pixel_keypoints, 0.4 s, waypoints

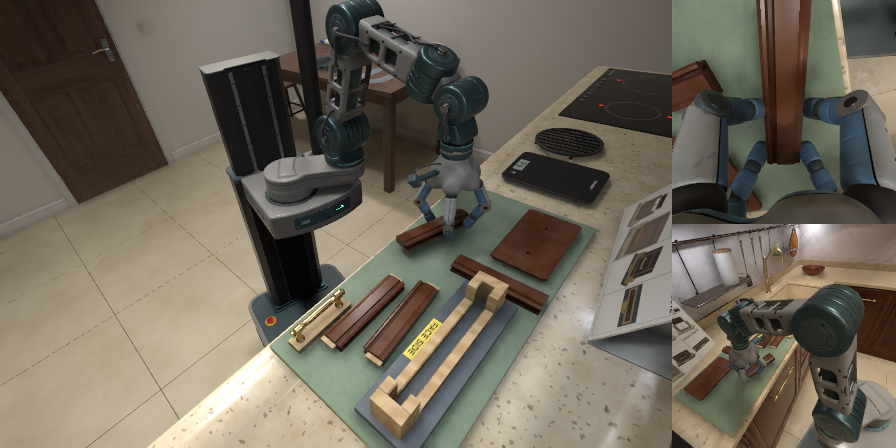R 251 -11 770, 13 78 61, 32 -61 72, 55, tips 0 -37 157, 38 0 157, 0 37 157, -37 0 157. Base. Camera 1500, -9 -77 -63

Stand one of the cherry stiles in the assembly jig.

R609406409618502388631478368t500508498i487500496m500488496r512500496 B500500500
